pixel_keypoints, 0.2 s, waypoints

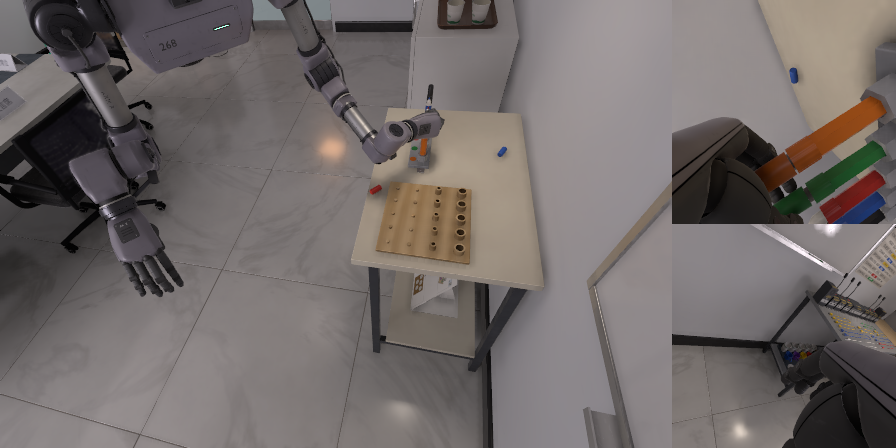R -360 86 765, 10 63 77, 51 63 -58, 96, tips 15 -12 123, 26 105 124, 5 106 125, -16 106 122, -40 102 103. L 294 -337 1159, 19 -63 75, -98 -15 12, 17, tips 14 -31 124, 22 -64 125, 5 -63 126, -12 -43 56, -28 -40 50. Base. Camera 849, -10 -63 -77

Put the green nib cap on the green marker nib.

R302507501 L589356481582331483598334482t501507500i501493500m500493500r500501504l500501504 B500500500
